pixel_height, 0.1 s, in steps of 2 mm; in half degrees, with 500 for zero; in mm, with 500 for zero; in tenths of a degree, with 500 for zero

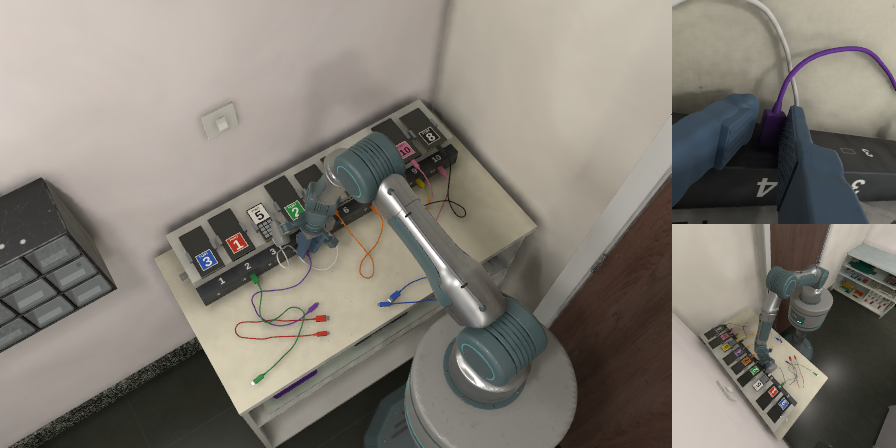R -140 1565 769, -26 96 -11, -80 -28 -53, 21. Base. Camera 2403, -3 88 48, 100 3 0

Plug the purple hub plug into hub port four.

R302250420500500500508 B500500500
